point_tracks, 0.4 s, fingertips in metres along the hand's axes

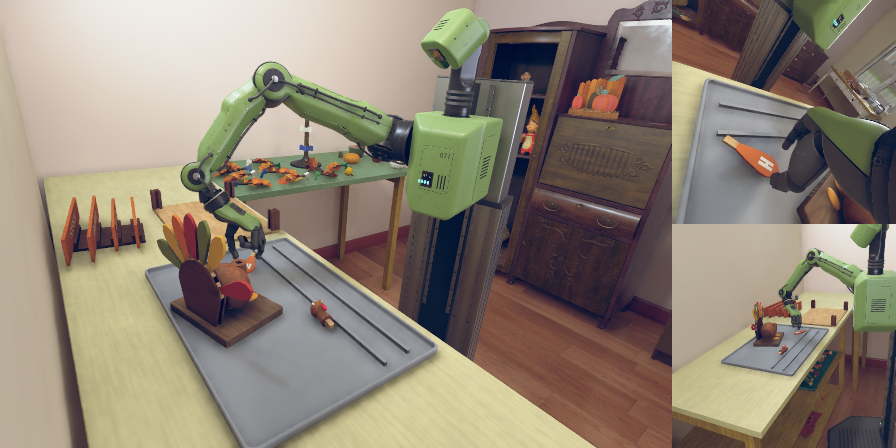R -223 75 966, -3 95 31, 100 2 2, 25, tips 15 19 124, 15 75 126, 6 43 75, -10 40 66. Base. Camera 495, 6 -93 -37
0: (243.7, 206.9, 0.928)
1: (237.0, 252.8, 0.965)
2: (255.0, 253.2, 0.966)
3 thumb: (0.015, 0.019, 0.124)
4 index: (0.015, 0.075, 0.126)
5 middle: (0.006, 0.043, 0.075)
6 ring: (-0.010, 0.040, 0.066)
base: (0.000, 0.000, 0.000)

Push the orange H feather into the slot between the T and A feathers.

0: (246.6, 216.0, 0.955)
1: (237.4, 261.3, 0.983)
2: (255.1, 262.2, 0.985)
3 thumb: (0.015, 0.019, 0.125)
6 ring: (-0.010, 0.040, 0.067)
